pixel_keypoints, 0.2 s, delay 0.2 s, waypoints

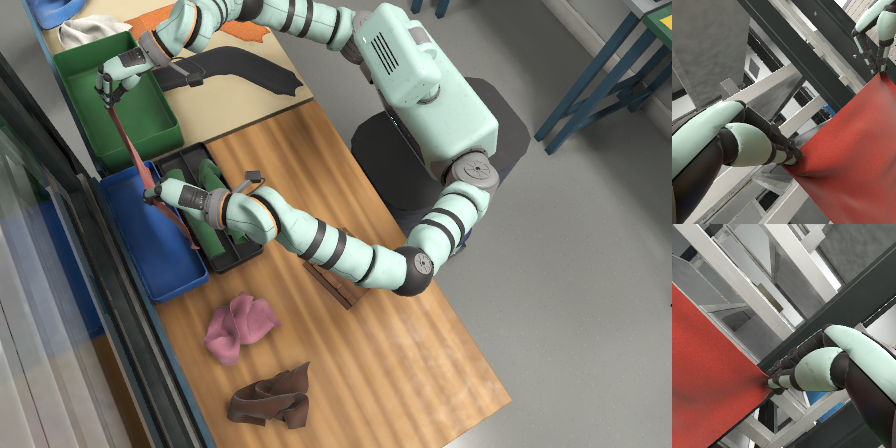R -412 -224 938, -54 56 62, -69 13 -72, 0, tips 15 38 105, 19 44 106, 6 36 104. L -305 -45 869, -74 8 67, 65 36 67, 0, tips 11 -40 104, 18 -39 105, 3 -41 107. Base. Camera 1938, 8 -40 -91

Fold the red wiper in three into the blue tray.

R283251502270326502259325502t501525489i496481491m498495497 L345451501314472502304466502t504478490i497514493m501511494 B500499500
